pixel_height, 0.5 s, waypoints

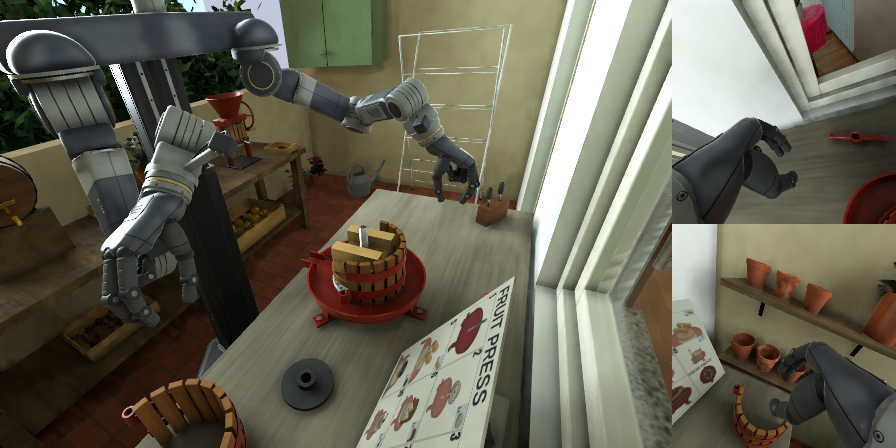R -231 271 279, 18 92 -36, -46 -24 -85, 39, tips 15 20 124, 24 74 125, 6 74 126, -10 40 66, -22 39 59. L 236 346 639, -5 99 -14, -99 -3 17, 29, tips 15 -25 124, 23 -69 125, 6 -69 125, -10 -40 66, -21 -40 59. Base. Camera 563, -4 53 85, 100 8 0

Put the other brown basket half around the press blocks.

R201365164500501500501t500501500i500500500r500500500l500500500 L451196218500500500501t500500500i500501500m500500500r500500500l500500500 B500500500
